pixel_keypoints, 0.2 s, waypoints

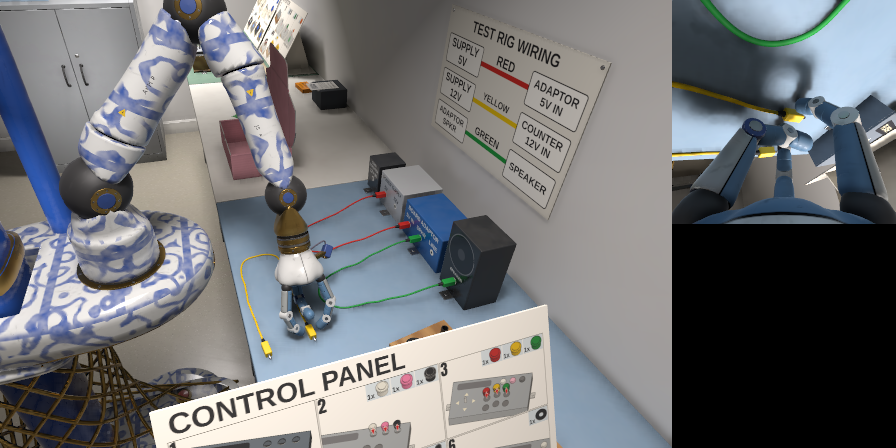R -55 189 839, 14 96 24, 40 17 -90, 31, tips 0 24 114, 20 12 147, -19 12 146. Base. Camera 669, 4 -80 -60

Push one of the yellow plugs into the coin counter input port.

R461558500467639497474652503t500500500i492495499m507496498
